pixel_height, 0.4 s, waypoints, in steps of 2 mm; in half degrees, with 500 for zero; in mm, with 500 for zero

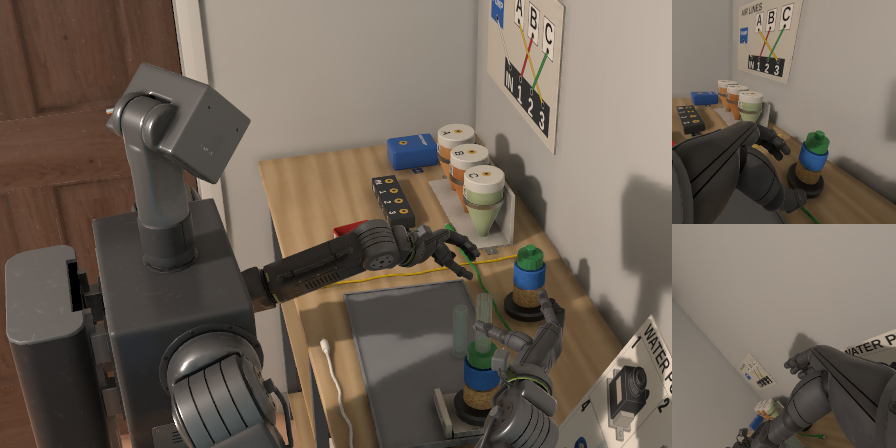R 196 850 1134, -40 -1 92, 91 -15 39, 81, tips 13 -10 103, 18 89 104, 3 90 105, -11 90 102, -24 88 86. L 188 1059 1561, 78 61 -15, -25 8 -96, 45, tips 13 -10 105, 20 -66 105, 5 -68 105, -9 -34 56, -18 -33 50. Camera 2014, -3 52 85, 100 5 0

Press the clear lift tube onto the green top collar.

R511311582500500500500 L437300466490516499486t500496500i500503500m500504500r501500500l500499500
